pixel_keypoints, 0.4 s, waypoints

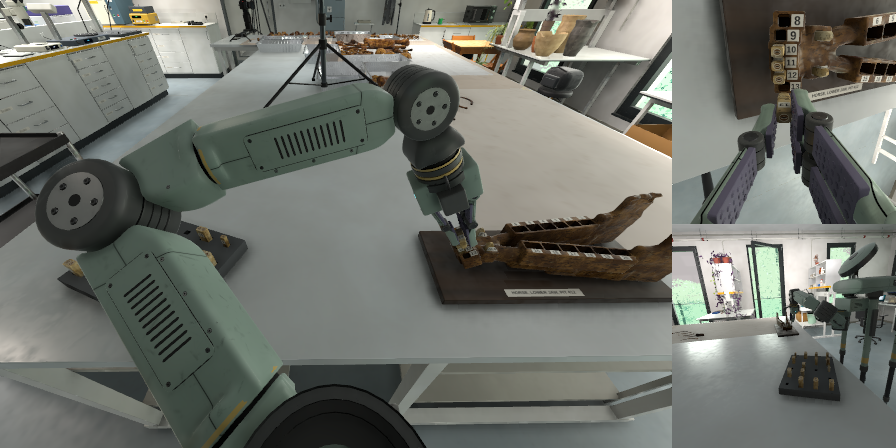R 214 16 428, 50 63 60, 87 -37 -33, 11. Base. Head -1 43. Camera 451, 0 -73 -68

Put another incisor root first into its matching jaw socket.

R607452538617526529631519534
